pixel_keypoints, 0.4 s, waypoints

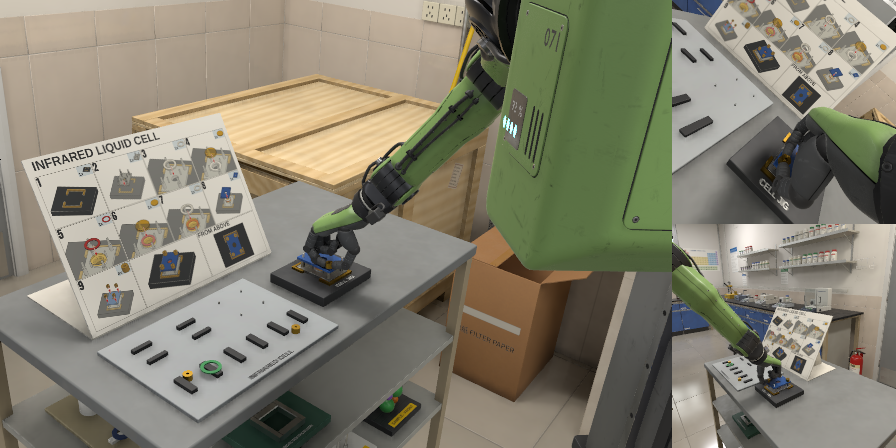R -12 83 1267, -7 90 43, -91 -23 35, 2, tips 18 34 106, 19 58 108, 7 44 69, -10 42 62. Base. Camera 658, 7 -90 -42

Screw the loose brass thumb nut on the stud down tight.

R497477500499568499486562501t498498499i502504499m500500499r500500500 B500500500
